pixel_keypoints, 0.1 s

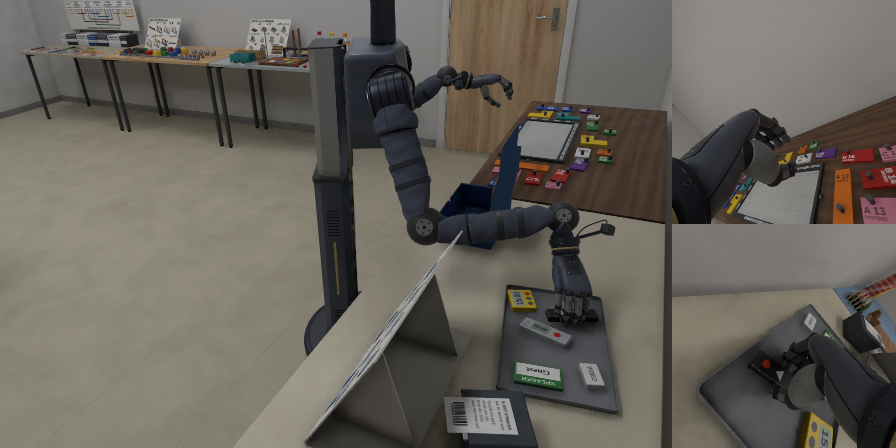R 546 205 1184, 6 87 48, -1 48 -88, 27, tips 16 25 124, 21 67 125, 4 66 125, -13 65 122, -28 64 109. L 603 -446 1850, 66 69 31, -74 55 38, 30, tips 15 -24 124, 21 -69 125, 4 -69 125, -12 -70 122, -27 -72 109. Base. Camera 1543, -6 -88 -48

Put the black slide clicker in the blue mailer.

R744560495732619490738631501t500520494i500488497m500494498r501497500l500500500 L646276500660320499670309501t500500500i500500500m500500500r500500500l500500500 B500500500
